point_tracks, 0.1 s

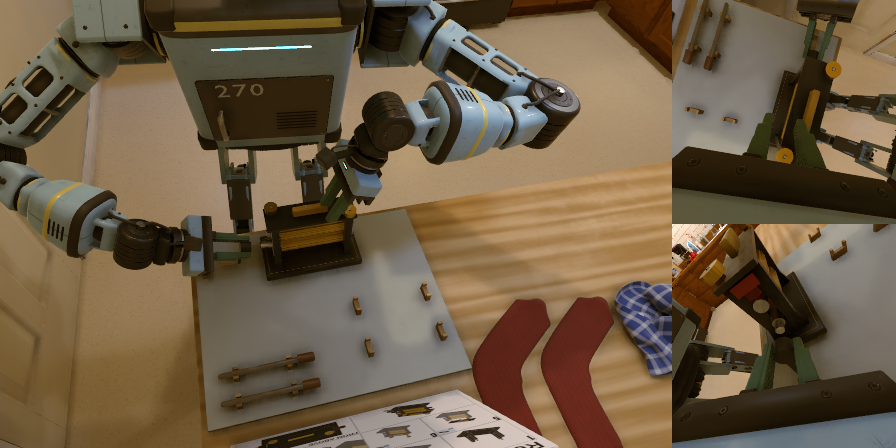R -192 48 951, 81 6 58, 13 95 -28, 24. L -11 -29 853, -44 63 64, -30 -78 56, 28. Base. Camera 872, 4 -59 -80
0: (184.1, 244.6, 0.881)
1: (241.5, 236.2, 0.957)
2: (243.1, 256.8, 0.945)
10: (360.0, 160.9, 0.776)
11: (325.5, 197.5, 0.866)
12: (333.0, 217.1, 0.839)
base: (0.000, 0.000, 0.000)

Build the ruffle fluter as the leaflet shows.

0: (183.6, 250.2, 0.894)
1: (242.9, 242.1, 0.955)
2: (244.2, 251.4, 0.950)
10: (348.7, 154.5, 0.792)
11: (316.3, 190.0, 0.884)
12: (322.1, 209.1, 0.857)
